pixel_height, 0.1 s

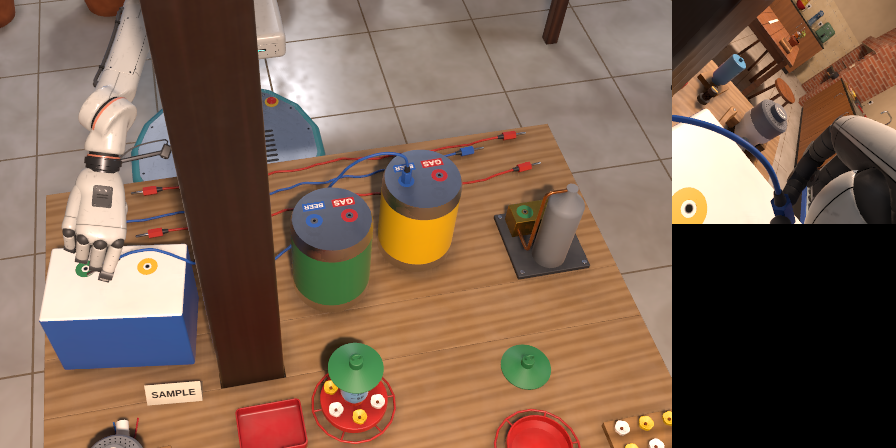R -425 1314 895, -26 94 -20, 16 -16 -97, 4, tips 25 49 155, 25 84 156, 9 64 89, -14 61 79, -32 59 72. Base. Camera 1563, 1 79 61, 100 -1 0

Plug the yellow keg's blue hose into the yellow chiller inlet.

R103263252500504488496t502513494i502489495m500500500r500500500l501500500 B500500500
